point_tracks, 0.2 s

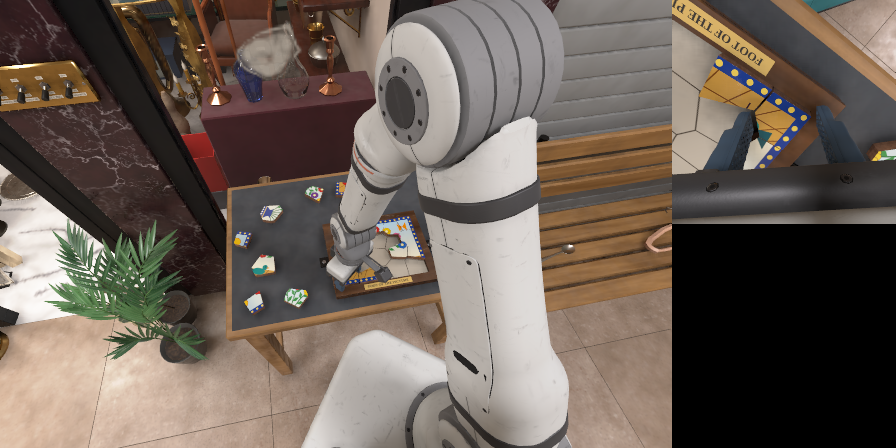R 31 128 758, 0 55 83, -63 65 -43, 56. Base. Head 26 57. Camera 739, 0 -55 -84
0: (349.8, 252.3, 0.658)
1: (357.1, 264.5, 0.774)
2: (338.0, 286.9, 0.741)
base: (0.000, 0.000, 0.000)
head: (0.460, 0.988)

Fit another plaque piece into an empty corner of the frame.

0: (349.8, 252.2, 0.657)
1: (357.7, 263.7, 0.775)
2: (337.4, 287.6, 0.740)
head: (0.457, 0.988)
